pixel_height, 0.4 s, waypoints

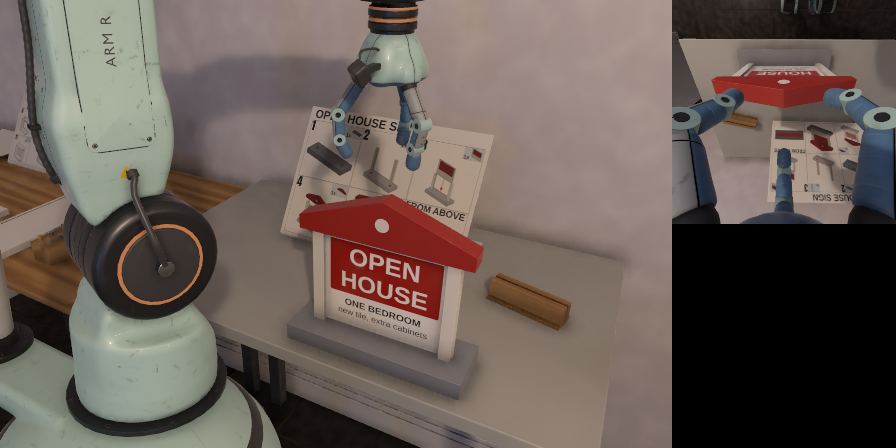R 69 241 688, 1 100 0, -52 0 85, 92, tips 0 -54 146, 46 27 146, -47 27 147. Base. Camera 595, 0 46 89, 100 0 0

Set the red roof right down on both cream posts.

done
